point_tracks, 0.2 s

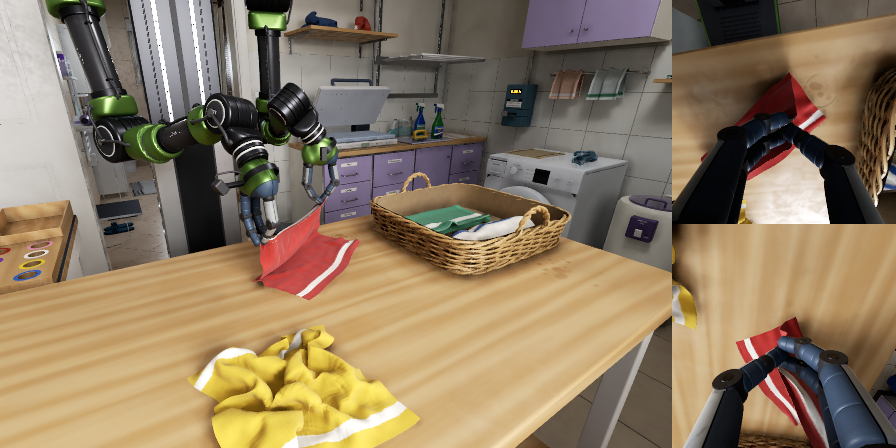R -145 25 682, 0 93 36, -73 -25 64, 0, tips 0 -5 144, 12 2 147, -12 2 146. L -39 -67 884, 0 93 36, 95 -11 28, 0, tips 0 5 145, 12 -4 147, -12 -4 146. Base. Camera 1263, 0 -93 -36
0: (256.4, 176.0, 0.638)
1: (264.3, 237.2, 0.676)
2: (258.3, 234.4, 0.688)
3: (0.000, -0.005, 0.144)
4: (0.012, 0.002, 0.147)
5: (-0.012, 0.002, 0.146)
10: (318.8, 149.2, 0.841)
11: (323.4, 196.4, 0.887)
12: (315.8, 197.1, 0.882)
13: (0.000, 0.005, 0.145)
14: (0.012, -0.004, 0.147)
15: (-0.012, -0.004, 0.146)
base: (0.000, 0.000, 0.000)

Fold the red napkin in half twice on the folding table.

0: (247.6, 169.2, 0.644)
1: (256.0, 230.4, 0.681)
2: (249.9, 227.8, 0.693)
3: (0.000, 0.022, 0.127)
4: (0.012, -0.021, 0.133)
5: (-0.012, -0.020, 0.133)
10: (309.8, 145.0, 0.849)
11: (315.0, 191.8, 0.896)
12: (307.2, 192.5, 0.890)
13: (0.000, -0.024, 0.126)
14: (0.012, 0.019, 0.133)
15: (-0.012, 0.018, 0.133)
